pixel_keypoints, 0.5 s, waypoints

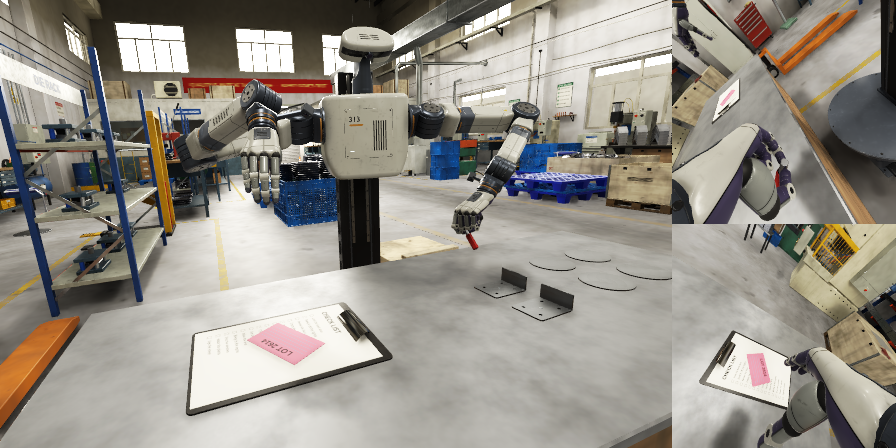R -130 -64 712, 5 97 22, 13 22 -97, 96, tips 15 -12 123, 21 106 124, 4 106 125, -13 107 122, -28 104 102. L 405 35 1063, 5 97 22, 94 -12 33, 1, tips 18 -34 106, 19 -57 108, 6 -45 65, -10 -42 59, -22 -41 53. Base. Camera 349, -5 -97 -22

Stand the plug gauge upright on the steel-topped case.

R432364500 L627437430624498436622498438t500497498i501504498m500500500r500500500l501501501 B500500500
